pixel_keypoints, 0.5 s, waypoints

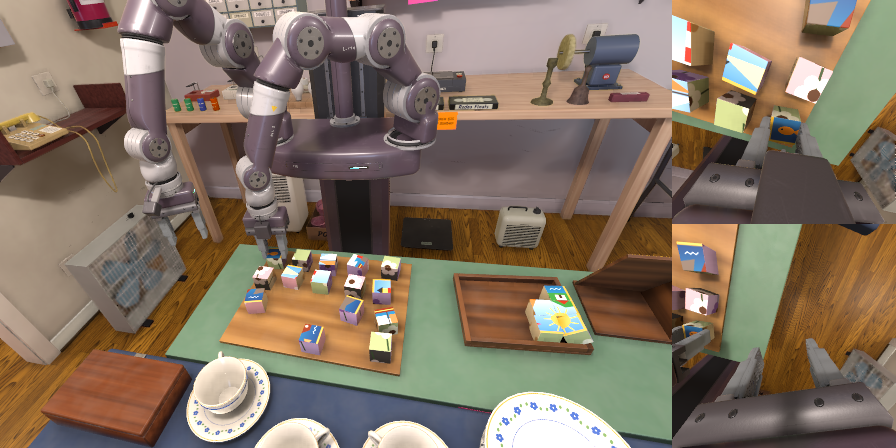R -345 26 787, 9 80 59, -96 23 -16, 60. L -154 70 850, 9 80 59, -99 3 11, 38. Base. Camera 1357, -9 -80 -59

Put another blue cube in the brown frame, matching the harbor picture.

R347450505383508509349524500 L434452448435516452455516453 B500500500
